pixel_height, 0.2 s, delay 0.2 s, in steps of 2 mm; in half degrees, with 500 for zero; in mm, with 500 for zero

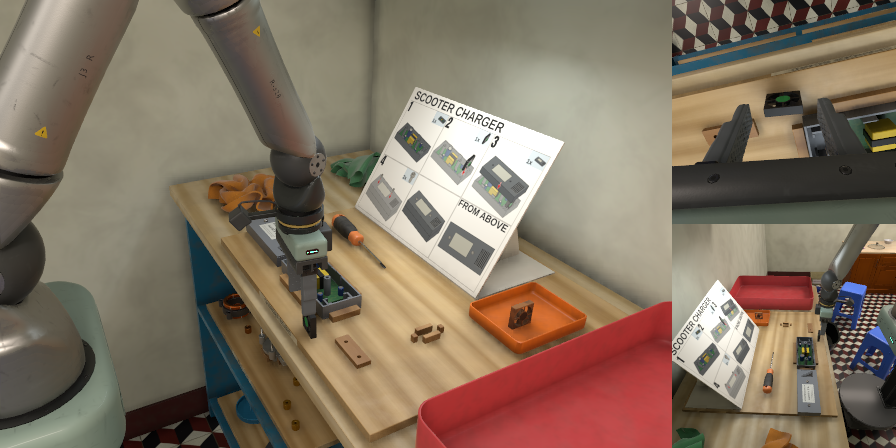R -50 504 751, 0 100 0, -35 0 94, 58. Camera 1391, 0 45 89, 100 -1 0

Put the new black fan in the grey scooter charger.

R302296441500499500500
